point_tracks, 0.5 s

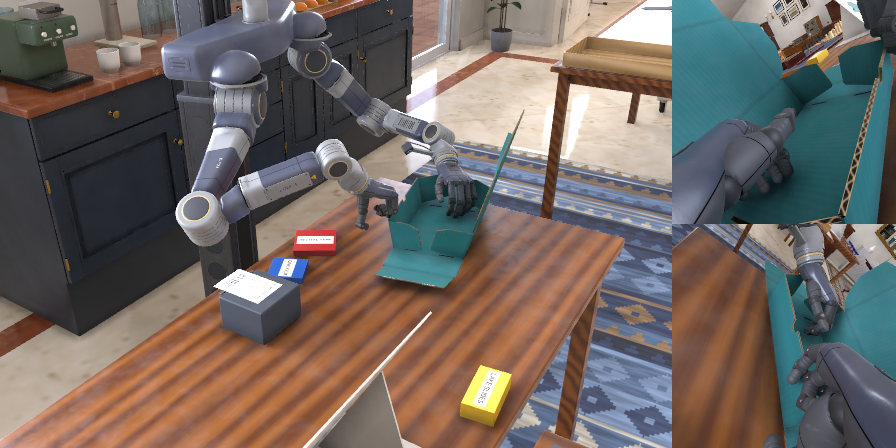R 98 -3 1643, 12 87 47, 77 -38 51, 36, tips 15 11 112, 16 82 113, 6 43 74, -9 40 66, -21 39 59. L 286 -25 1767, -3 100 2, -28 -3 96, 0, tips 60 -93 84, 23 -58 116, 6 -62 122, -12 -57 116, -31 -56 103. Base. Camera 1596, -3 -88 -48
0: (372.0, 175.6, 1.586)
1: (367.8, 226.5, 1.628)
2: (385.6, 217.4, 1.657)
3: (0.015, 0.011, 0.112)
4: (0.016, 0.082, 0.113)
5: (0.006, 0.043, 0.074)
6: (-0.009, 0.040, 0.066)
7: (-0.021, 0.039, 0.059)
10: (450.0, 165.6, 1.765)
11: (446.7, 213.1, 1.776)
12: (450.1, 213.2, 1.757)
13: (0.060, -0.093, 0.084)
14: (0.023, -0.058, 0.116)
15: (0.006, -0.062, 0.122)
16: (-0.012, -0.057, 0.116)
17: (-0.031, -0.056, 0.103)
base: (0.000, 0.000, 0.000)

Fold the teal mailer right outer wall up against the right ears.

0: (378.2, 177.0, 1.582)
1: (373.7, 228.0, 1.624)
2: (391.6, 218.8, 1.653)
4: (0.015, 0.083, 0.113)
7: (-0.021, 0.039, 0.060)
10: (448.9, 171.0, 1.776)
11: (446.8, 218.3, 1.787)
12: (449.6, 218.3, 1.767)
15: (0.005, -0.060, 0.123)
16: (-0.012, -0.056, 0.117)
17: (-0.032, -0.056, 0.103)
